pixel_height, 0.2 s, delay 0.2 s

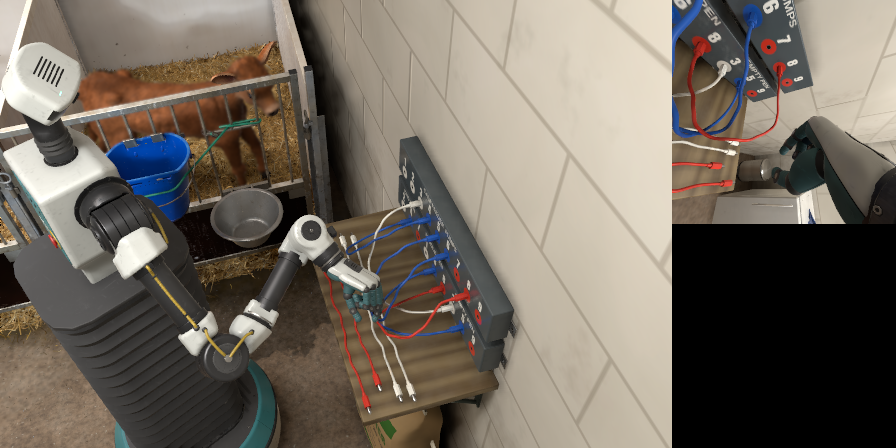R 4 1140 762, 7 82 -56, 97 -20 -16, 11, tips 15 28 124, 15 65 125, 6 44 74, -10 40 66, -22 39 59. Base. Camera 1350, -4 74 67, 100 5 0

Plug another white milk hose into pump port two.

R373352169473491516499t500500500i499500500m500500500r500500500l500500500 B500500500
